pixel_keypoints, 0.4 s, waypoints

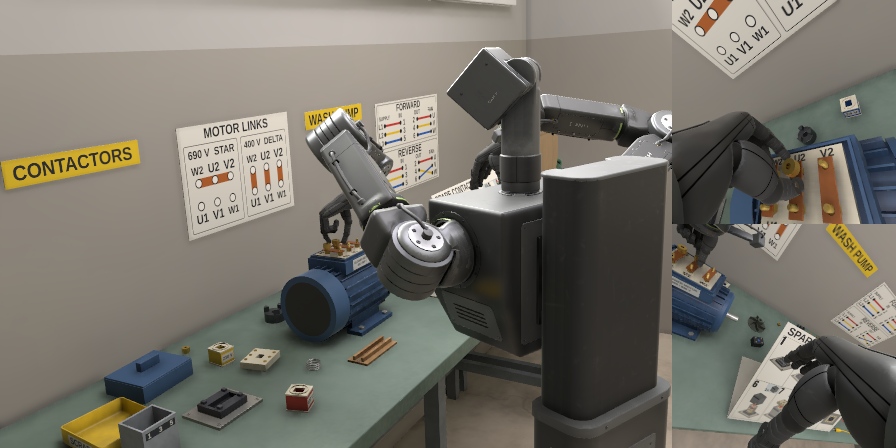R 347 -82 1513, 7 97 23, -54 -16 82, 81, tips 13 -10 103, 18 89 104, 3 90 105, -11 90 102, -24 88 86. L 0 35 1562, 7 97 24, 99 -4 -12, 13, tips 13 -21 105, 13 -57 105, 5 -36 63, -8 -34 56, -18 -33 50. Base. Camera 599, -7 -97 -23

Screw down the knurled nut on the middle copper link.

R649366499667449500634441500 L496446500504521500493521500t500496500i500503500m500500500r500499500l500500500 B500500500
